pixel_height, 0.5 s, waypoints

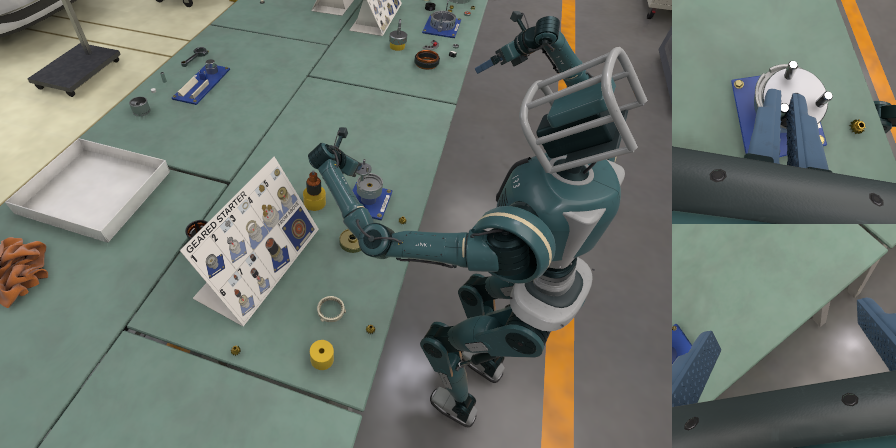R 495 746 1331, -44 74 51, 76 1 65, 110. L 64 968 1091, 51 65 56, 74 0 -67, 7. Base. Camera 1171, 0 75 66, 100 0 0

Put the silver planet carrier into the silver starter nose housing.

R490062424 L358169169501513500493 B500500500
